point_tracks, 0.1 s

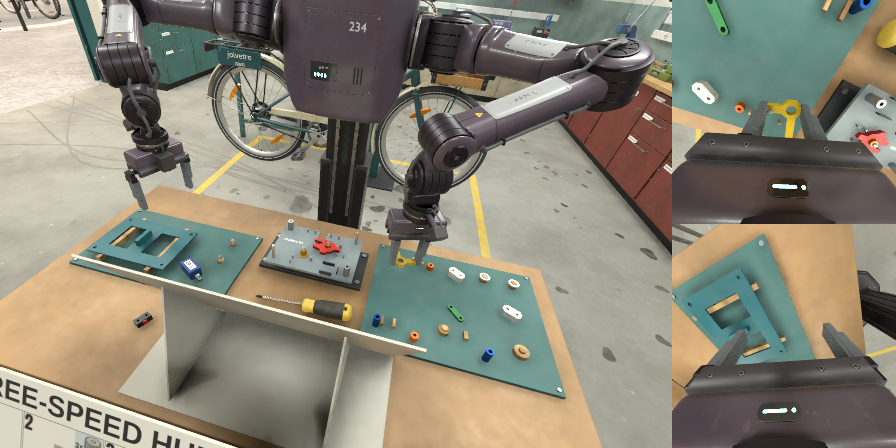R -407 -75 780, -8 78 62, 55 -48 68, 110. L 154 77 719, -8 79 61, -99 -3 -10, 47. Base. Camera 548, 8 -79 -61
0: (152.4, 145.5, 0.706)
1: (139.9, 203.9, 0.736)
2: (189.1, 181.3, 0.825)
10: (417.1, 214.3, 0.646)
11: (389.7, 257.5, 0.716)
12: (418.9, 258.0, 0.723)
base: (0.000, 0.000, 0.000)

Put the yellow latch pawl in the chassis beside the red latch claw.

0: (152.4, 145.5, 0.706)
1: (139.9, 203.8, 0.736)
2: (189.1, 181.3, 0.825)
10: (412.7, 201.6, 0.627)
11: (387.0, 246.0, 0.701)
12: (412.8, 248.9, 0.701)
